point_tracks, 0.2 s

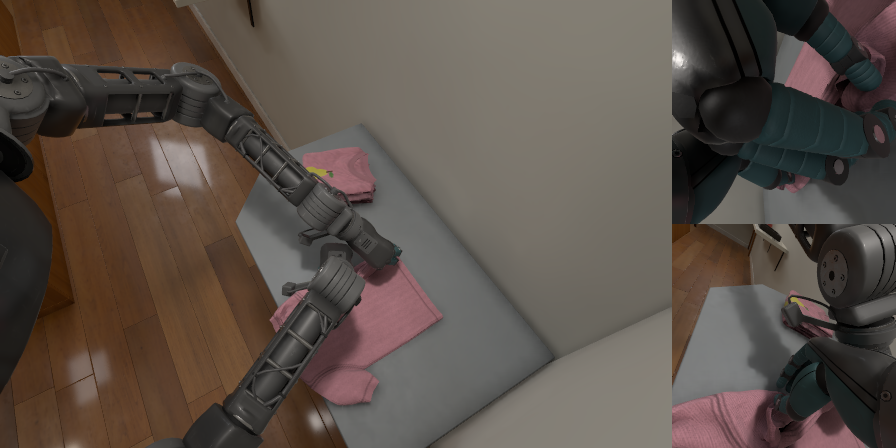R -14 115 850, -3 54 84, 6 -84 54, 10, tips 16 38 122, 21 61 124, 4 64 125, -13 61 122. L 112 71 887, 43 12 89, -64 -66 40, 0, tips 15 -37 126, 22 -50 126, 4 -48 125, -13 -47 121. Base. Camera 816, 2 -53 -85
0: (329.6, 249.2, 0.749)
1: (328.2, 281.6, 0.842)
2: (329.1, 269.1, 0.858)
3: (0.016, 0.038, 0.122)
4: (0.021, 0.061, 0.124)
5: (0.004, 0.064, 0.125)
6: (-0.013, 0.061, 0.122)
10: (364.8, 251.1, 0.779)
11: (380.7, 251.1, 0.891)
12: (386.7, 257.1, 0.883)
13: (0.015, -0.037, 0.126)
14: (0.022, -0.050, 0.126)
15: (0.004, -0.048, 0.125)
16: (-0.013, -0.047, 0.121)
base: (0.000, 0.000, 0.000)

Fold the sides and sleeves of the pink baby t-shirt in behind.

0: (329.7, 249.7, 0.754)
1: (328.1, 284.3, 0.845)
2: (329.4, 267.2, 0.867)
3: (0.015, 0.029, 0.125)
4: (0.021, 0.065, 0.126)
5: (0.004, 0.065, 0.125)
6: (-0.013, 0.065, 0.122)
13: (0.019, -0.073, 0.109)
14: (0.019, -0.030, 0.117)
15: (0.005, -0.040, 0.120)
